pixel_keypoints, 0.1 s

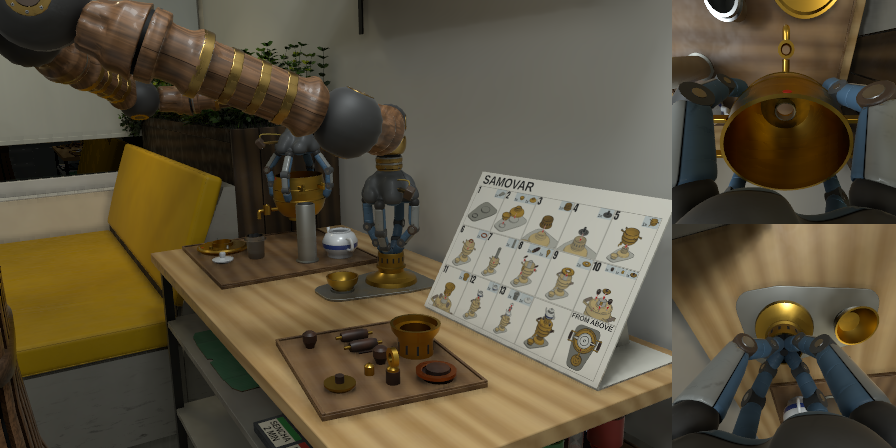R 125 55 1418, 4 98 22, -89 -7 46, 7, tips 0 -13 178, 13 0 178, 0 13 178, -13 0 179. L -104 -95 1781, 4 97 22, -94 -4 33, 143, tips 0 82 179, 79 1 179, 0 -80 179, -84 1 179. Base. Camera 451, -4 -98 -22

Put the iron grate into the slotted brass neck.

R552457500561535499547533501t500500500i501500500m500501500r499500500 L463360484441424483489426486t500480499i464499495m498535495r542499495 B500500500
